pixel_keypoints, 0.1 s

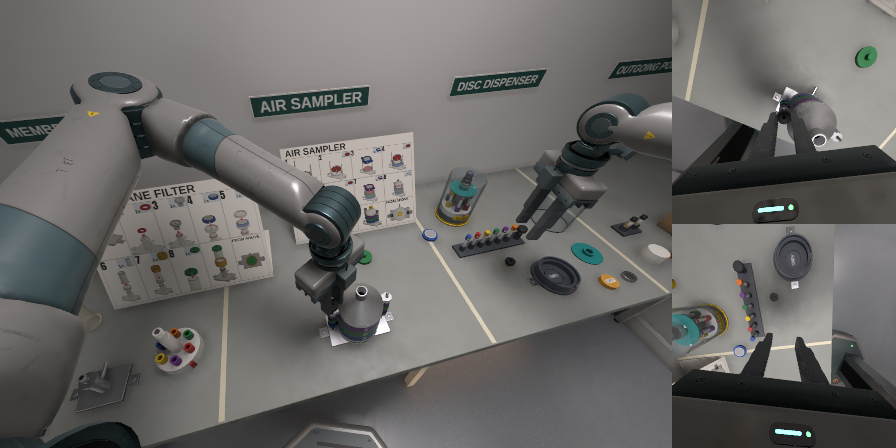R 454 6 626, 0 69 73, -2 73 -69, 42. L -8 168 564, 0 69 73, 68 -54 51, 24. Base. Camera 676, 0 -69 -73

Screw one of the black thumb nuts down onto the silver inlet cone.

R721442500 L495569501502612488488620514 B500500500
